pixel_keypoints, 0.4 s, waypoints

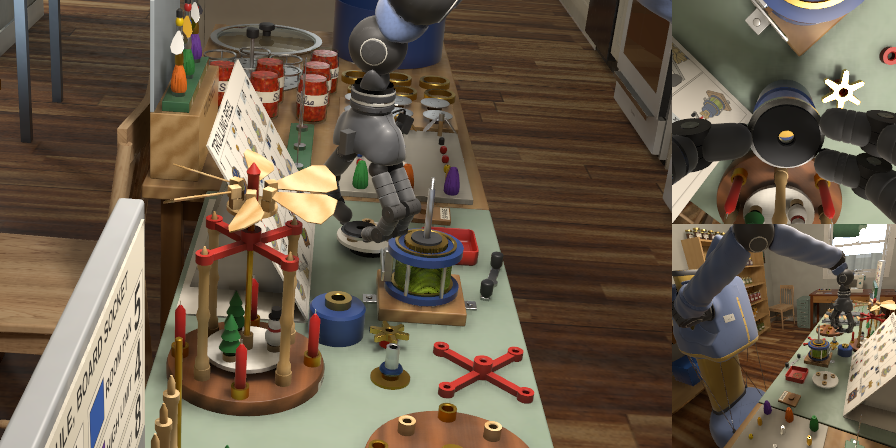R 33 6 1567, -8 91 41, 69 35 -64, 42, tips 0 -32 159, 15 32 161, -15 32 161. Base. Camera 807, 7 -91 -41

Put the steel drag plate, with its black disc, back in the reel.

R603290527581401523606416530t500512494i500491496m500490496 B500500500
